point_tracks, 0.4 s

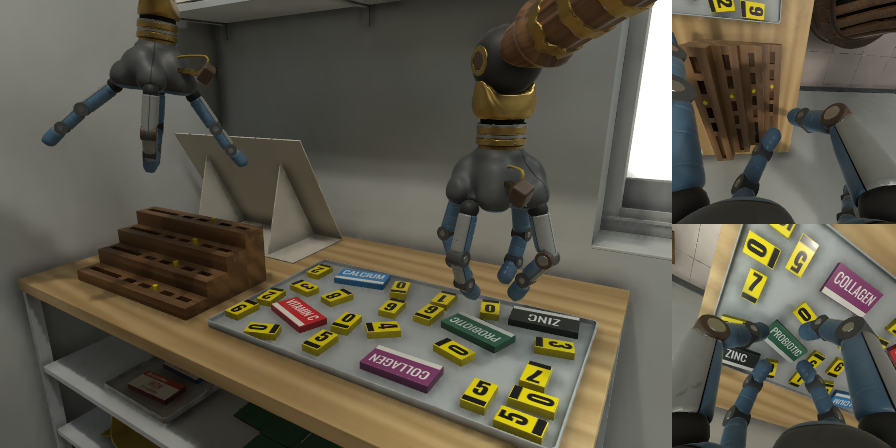R 210 75 648, 2 96 28, -64 -21 74, 57, tips 0 -39 179, 38 0 178, 0 38 178, -38 0 179. L -298 -104 769, -14 96 24, 25 27 -93, 19, tips 0 20 179, 142 0 161, 0 -19 178, -145 0 158. Base. Camera 377, -2 -96 -28
0: (495.4, 191.9, 0.614)
1: (514.6, 286.5, 0.619)
2: (464.8, 269.9, 0.677)
3: (0.000, -0.039, 0.179)
4: (0.038, 0.000, 0.178)
5: (0.000, 0.038, 0.178)
6: (-0.038, 0.000, 0.179)
10: (154.3, 82.0, 0.740)
11: (149.6, 160.3, 0.751)
12: (152.2, 156.8, 0.787)
13: (0.000, 0.020, 0.179)
14: (0.142, 0.000, 0.161)
15: (0.000, -0.019, 0.178)
16: (-0.145, 0.000, 0.158)
base: (0.000, 0.000, 0.000)

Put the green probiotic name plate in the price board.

0: (493.6, 192.9, 0.621)
1: (513.0, 286.6, 0.626)
2: (463.4, 270.2, 0.684)
4: (0.039, 0.000, 0.179)
5: (0.000, 0.039, 0.179)
6: (-0.039, 0.000, 0.179)
10: (156.7, 84.9, 0.749)
11: (151.7, 162.2, 0.759)
12: (154.2, 158.7, 0.796)
14: (0.144, 0.000, 0.159)
15: (0.000, -0.020, 0.179)
16: (-0.146, 0.000, 0.157)
base: (-0.008, -0.008, 0.027)
